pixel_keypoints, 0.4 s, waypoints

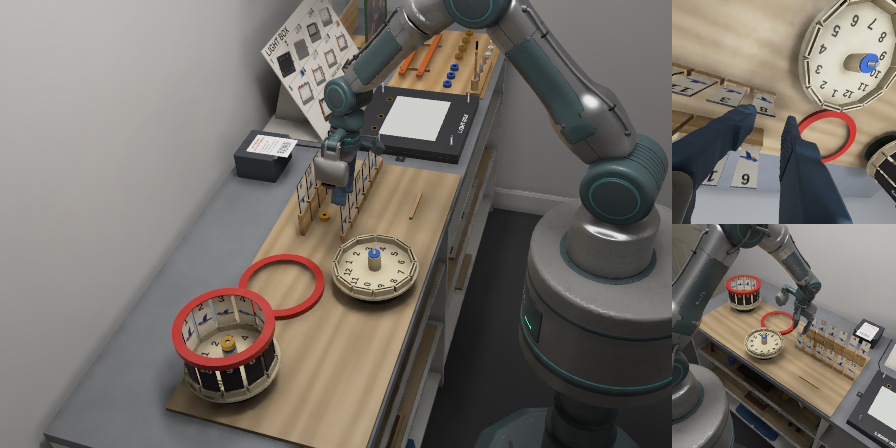R 8 -56 1634, -7 83 55, -29 51 -81, 35. Base. Camera 1175, -7 -75 -65

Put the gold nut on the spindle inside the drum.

R492394556491452554484469556 B500500500
